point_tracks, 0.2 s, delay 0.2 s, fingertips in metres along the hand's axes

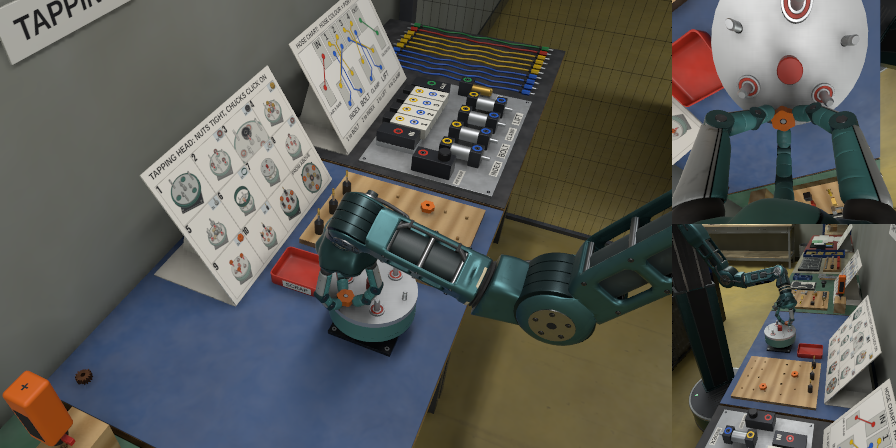R 16 121 975, 0 74 68, 19 66 -72, 23, tips 0 -22 151, 17 10 151, -16 9 151. Base. Camera 846, -1 -73 -68
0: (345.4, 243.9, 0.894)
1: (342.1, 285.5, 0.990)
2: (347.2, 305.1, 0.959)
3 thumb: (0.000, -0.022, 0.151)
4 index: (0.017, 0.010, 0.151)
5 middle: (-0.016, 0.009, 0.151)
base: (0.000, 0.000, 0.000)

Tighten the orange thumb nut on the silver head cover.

0: (345.5, 244.0, 0.894)
1: (350.1, 289.9, 0.983)
2: (339.5, 300.0, 0.967)
3 thumb: (0.000, -0.008, 0.144)
4 index: (-0.003, -0.001, 0.139)
5 middle: (0.004, -0.002, 0.139)
base: (0.000, 0.000, -0.001)
